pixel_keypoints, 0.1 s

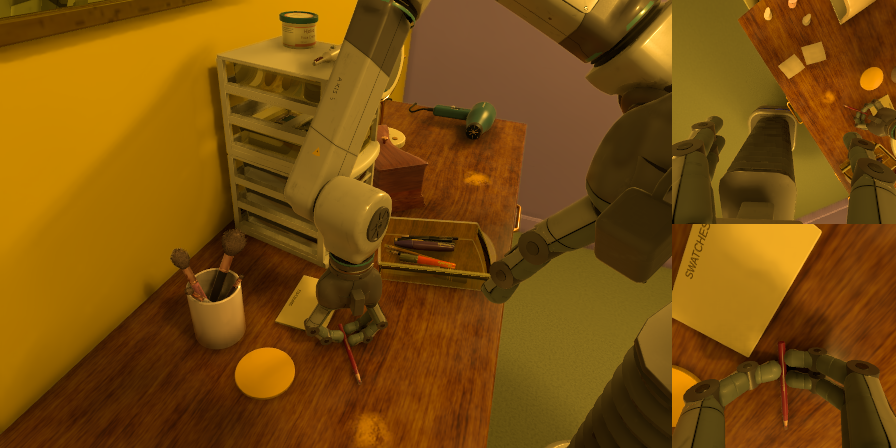R 14 178 680, -4 82 58, 96 -12 24, 3, tips 0 -11 128, 12 8 130, -12 9 130. L 149 77 241, -4 82 57, -53 -50 68, 126, tips 0 75 145, 12 -74 147, -12 -74 147. Camera 1335, 4 -82 -57

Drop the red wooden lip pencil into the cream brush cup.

R512583497502671498513668496t500501500i500499500m500500500 L875418499
